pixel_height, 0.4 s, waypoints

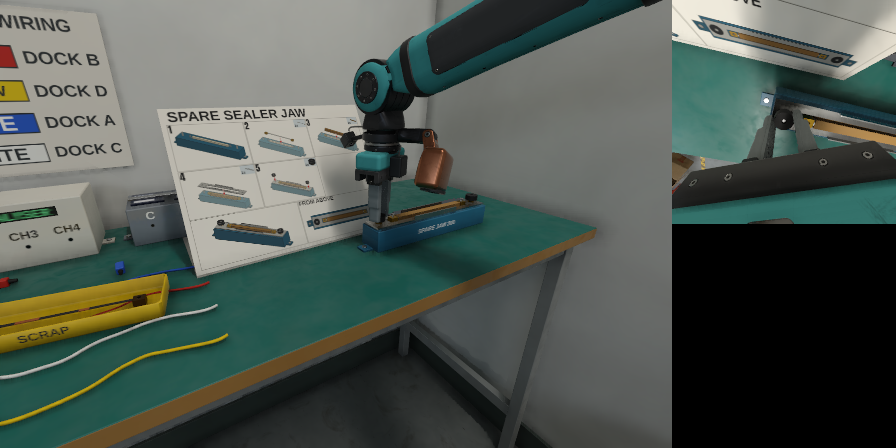R 82 207 573, 0 100 0, 55 0 83, 26. Camera 278, 0 37 93, 100 1 0

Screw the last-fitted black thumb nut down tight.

R378211072500469500515
